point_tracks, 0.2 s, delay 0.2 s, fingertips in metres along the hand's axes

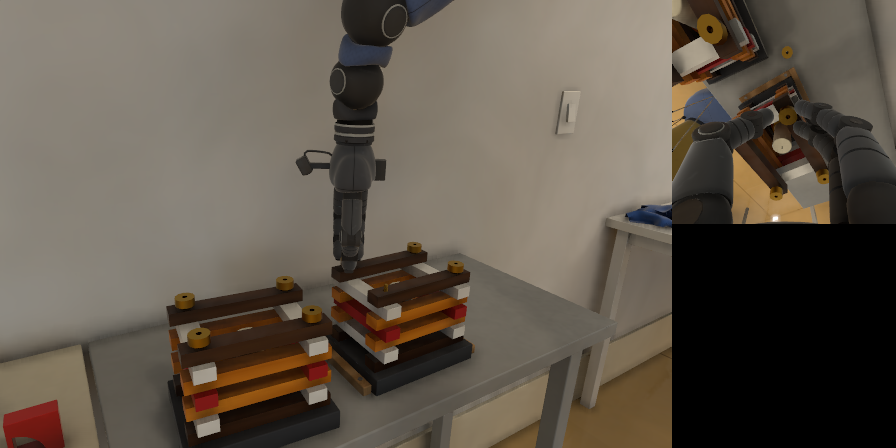R 21 47 756, -3 95 31, 1 -31 95, 26, tips 0 -25 176, 15 23 178, -15 24 178. Base. Camera 456, 2 -95 -31
0: (351.2, 178.8, 0.719)
1: (348.1, 257.6, 0.734)
2: (347.6, 247.0, 0.778)
3 thumb: (0.000, -0.025, 0.176)
4 index: (0.015, 0.023, 0.178)
5 middle: (-0.015, 0.024, 0.178)
base: (0.000, 0.000, 0.000)

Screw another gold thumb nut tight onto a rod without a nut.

0: (351.9, 179.9, 0.722)
1: (351.2, 257.1, 0.742)
2: (346.2, 249.0, 0.775)
3 thumb: (0.000, -0.019, 0.176)
4 index: (0.015, 0.020, 0.178)
5 middle: (-0.015, 0.018, 0.178)
